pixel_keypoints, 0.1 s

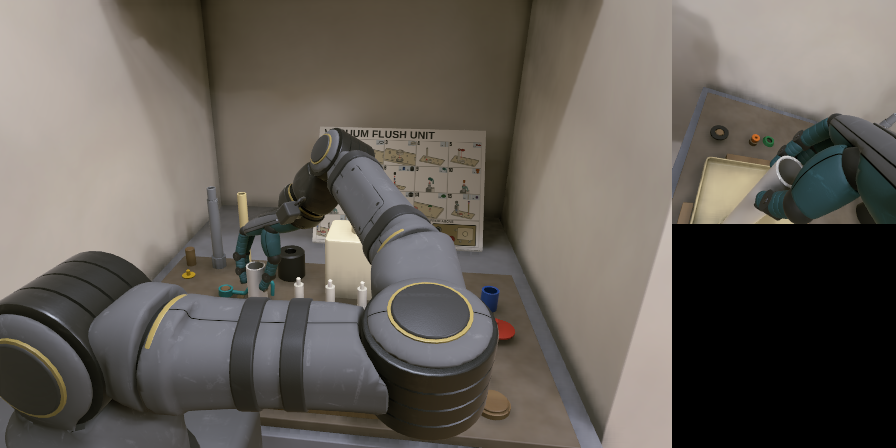R -113 77 688, -16 96 21, -79 -25 56, 22, tips 13 22 105, 18 56 106, 3 58 106. Base. Camera 541, 0 -92 -40

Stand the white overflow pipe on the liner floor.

R430455499432587498408571502t500498500i500502500m500503500 B500500500
